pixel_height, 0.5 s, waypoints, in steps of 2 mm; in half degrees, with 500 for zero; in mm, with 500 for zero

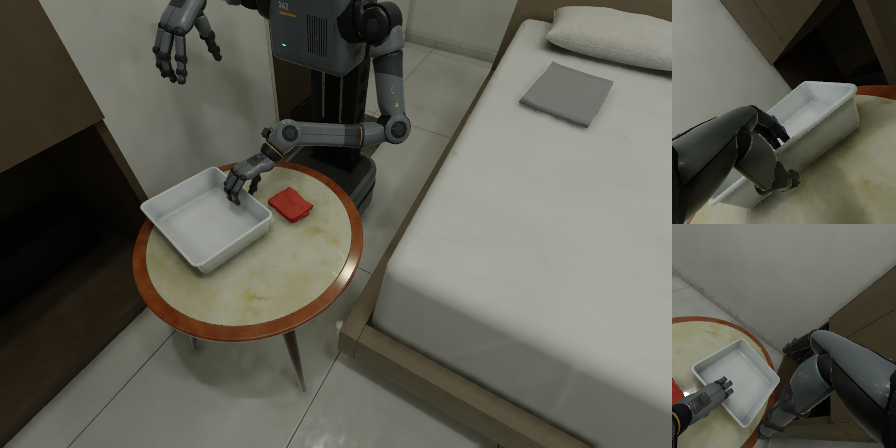R -286 333 716, 0 100 0, -49 0 -87, 96, tips 17 -13 122, 29 106 124, 6 107 125, -18 107 121. L -250 682 678, -27 93 -24, 69 37 62, 43, tips 17 -17 123, 26 -77 125, 6 -77 124, -15 -77 121. Camera 1285, 3 77 64, 100 -3 0

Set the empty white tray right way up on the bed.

R197064476 L240198293500500500501t500501500i500500500r500500500
